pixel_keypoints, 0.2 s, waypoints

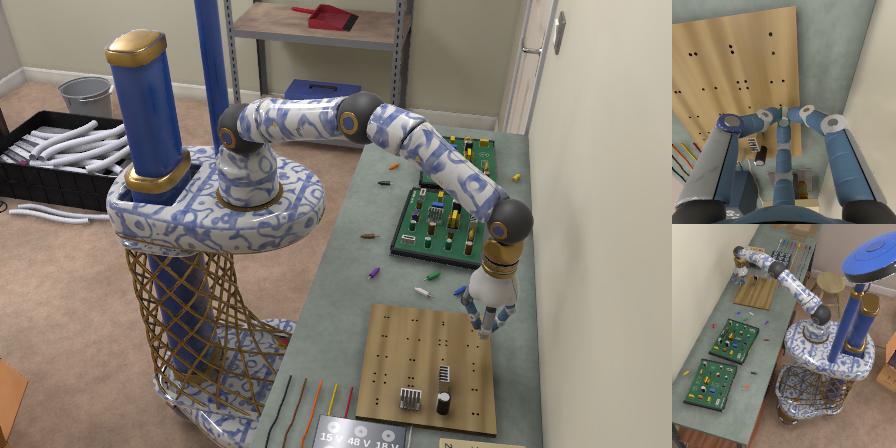R 281 196 1139, -2 80 61, 71 44 -55, 11, tips 0 -13 146, 11 7 146, -12 6 147. Base. Camera 940, 0 -79 -61

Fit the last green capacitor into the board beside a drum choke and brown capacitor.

R657584499642649497651658502t500506497i491495495m509495495 B500516500
